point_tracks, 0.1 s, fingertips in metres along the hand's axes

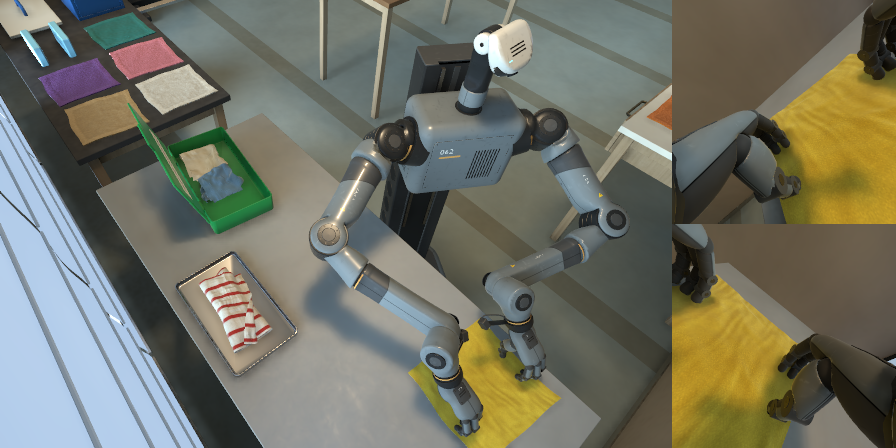R 296 448 1028, -3 60 80, 61 64 -47, 43, tips 17 17 124, 26 77 125, 6 77 125, -15 77 121. L 459 364 1100, -4 60 80, -56 -68 48, 44, tips 17 -17 123, 26 -77 124, 6 -77 124, -15 -77 121. Base. Camera 1106, 3 -60 -80
0: (470.7, 393.5, 0.932)
1: (447.2, 396.5, 1.043)
2: (466.5, 418.6, 1.013)
3 thumb: (0.017, 0.017, 0.124)
4 index: (0.026, 0.077, 0.125)
5 middle: (0.006, 0.077, 0.125)
6 ring: (-0.015, 0.077, 0.121)
10: (530.3, 346.1, 1.004)
11: (502.2, 352.8, 1.115)
12: (521.0, 373.4, 1.085)
13 thumb: (0.017, -0.017, 0.123)
14 index: (0.026, -0.077, 0.124)
15 middle: (0.006, -0.077, 0.124)
16 ring: (-0.015, -0.077, 0.121)
base: (0.000, 0.000, 0.000)

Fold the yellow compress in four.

0: (470.1, 394.2, 0.936)
1: (446.8, 397.1, 1.046)
2: (466.0, 419.1, 1.017)
4 index: (0.026, 0.076, 0.125)
5 middle: (0.006, 0.076, 0.124)
10: (529.4, 346.8, 1.007)
11: (501.5, 353.3, 1.119)
12: (520.3, 373.9, 1.088)
13 thumb: (0.017, -0.016, 0.123)
14 index: (0.026, -0.076, 0.124)
15 middle: (0.006, -0.078, 0.124)
base: (0.000, 0.000, -0.001)
